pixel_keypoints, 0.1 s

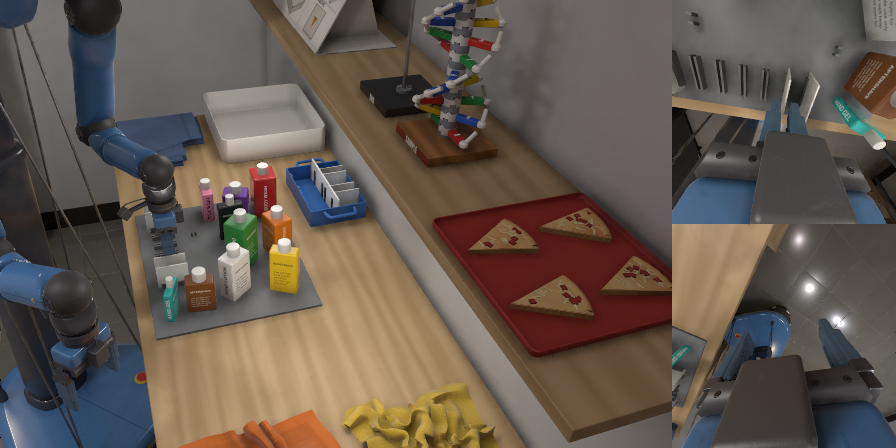R -450 293 1228, -4 80 59, -44 52 -73, 94. L -415 57 1640, -4 80 60, 33 58 -75, 14. Base. Camera 1133, 4 -80 -59

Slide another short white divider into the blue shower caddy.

R245667500 L327475501333540501331528501 B500500500
